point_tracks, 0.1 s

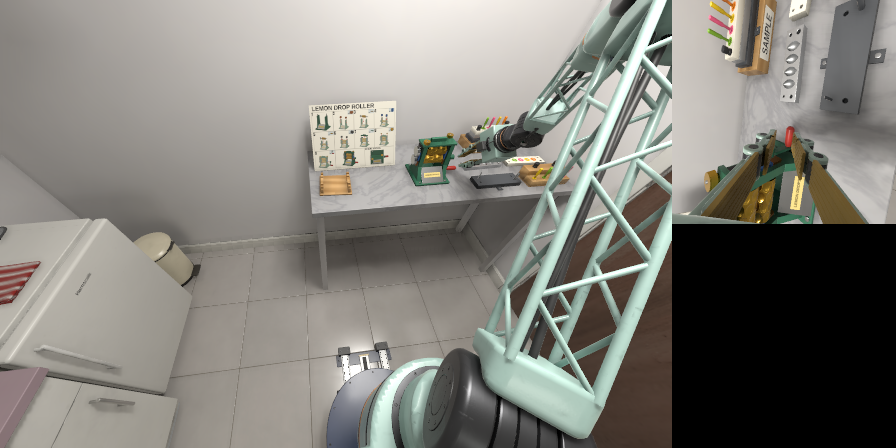R 589 -296 1082, -7 1 100, 9 100 0, 32. Base. Camera 742, 0 -65 -76
0: (481.4, 150.2, 0.962)
1: (462.8, 152.8, 1.082)
2: (463.9, 164.1, 1.082)
base: (0.000, 0.000, 0.000)

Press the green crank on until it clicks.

0: (487.1, 145.7, 0.927)
1: (467.0, 149.1, 1.046)
2: (468.1, 160.8, 1.046)
